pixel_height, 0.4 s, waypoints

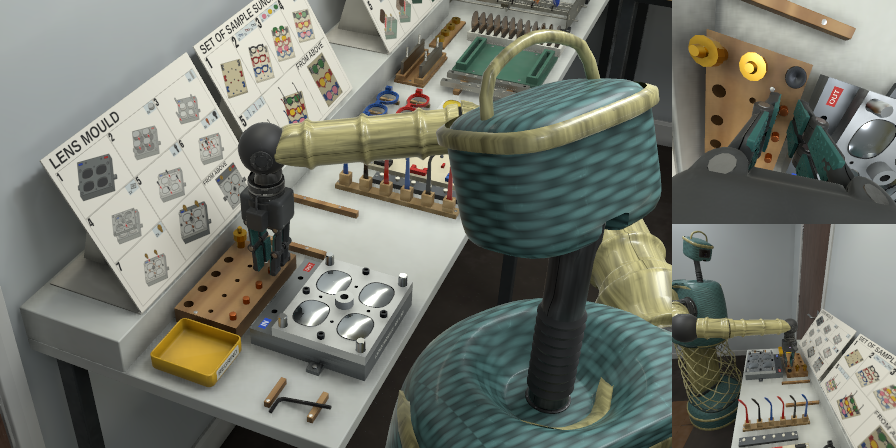R -123 1049 1336, 0 100 0, 91 0 -42, 21. Base. Camera 1115, 0 59 81, 100 1 0

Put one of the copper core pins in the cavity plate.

R270262054500500500479 B500500500
